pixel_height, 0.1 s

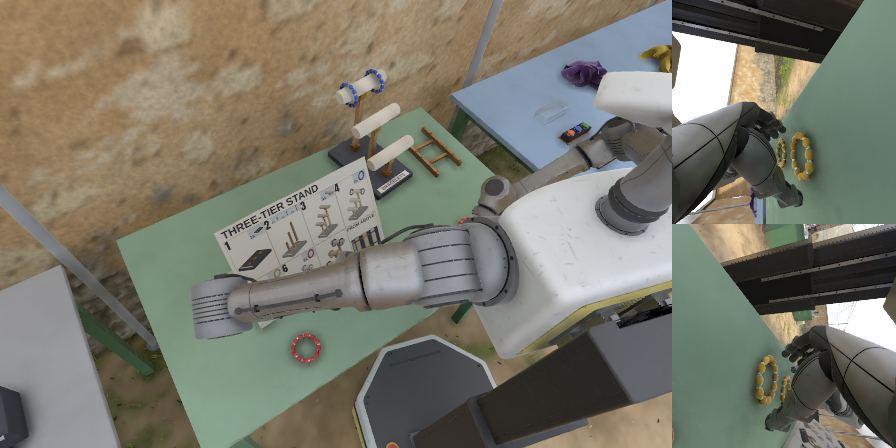R 353 1007 561, -69 71 -12, 7 -9 -99, 91, tips 10 -3 134, 25 105 136, 7 105 135, -11 105 132. L 235 1005 505, 39 71 58, -88 10 47, 91, tips 10 2 134, 25 -105 135, 6 -104 135, -11 -105 131. Base. Camera 1038, 3 83 56, 100 -4 0

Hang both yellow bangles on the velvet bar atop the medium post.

R445262019500500500501t499500500i500501500m500499500r500500500 L405279019500500500501t501499500m500500500r500500500 B500500500
